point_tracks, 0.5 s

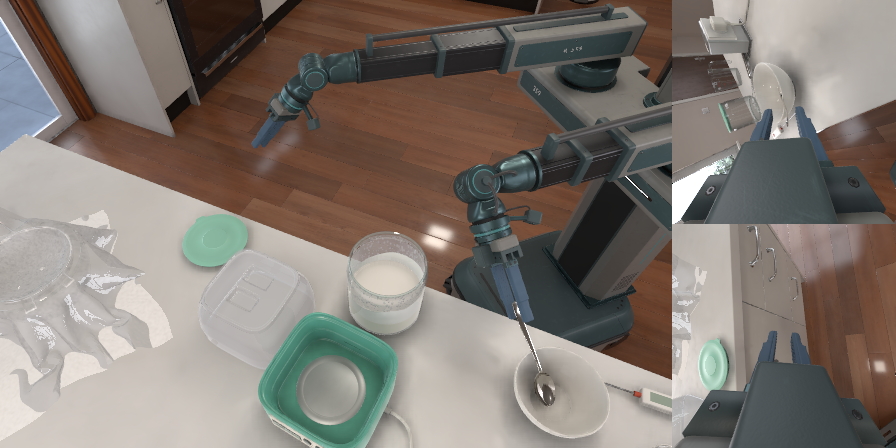R -194 -210 1190, -60 58 56, 54 -22 81, 20. L 322 156 813, 31 95 -3, -17 8 98, 33. Camera 1763, -4 -62 -78
0: (284.5, 108.0, 1.123)
1: (254.1, 142.0, 1.174)
2: (264.7, 140.8, 1.207)
10: (496.5, 247.0, 0.816)
11: (509.9, 310.4, 0.839)
12: (527.0, 313.6, 0.787)

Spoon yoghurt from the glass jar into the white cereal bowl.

0: (284.5, 108.1, 1.124)
1: (254.1, 142.1, 1.174)
2: (264.7, 140.9, 1.207)
10: (496.5, 247.8, 0.816)
11: (514.9, 312.1, 0.823)
12: (521.3, 313.4, 0.804)
